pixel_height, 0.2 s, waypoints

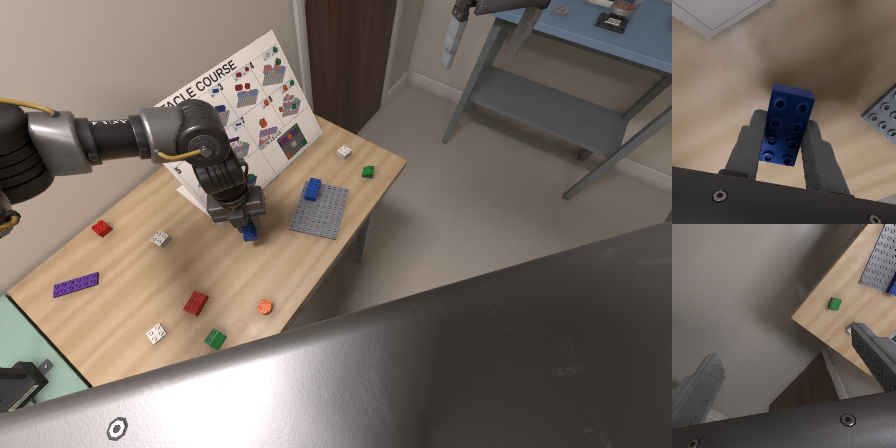R 240 292 478, 0 100 0, -96 0 -27, 110. L -209 621 329, 0 100 -1, 98 1 20, 30. Camera 684, 0 88 47, 100 0 0

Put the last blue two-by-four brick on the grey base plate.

R480052392 L270218065501520499470
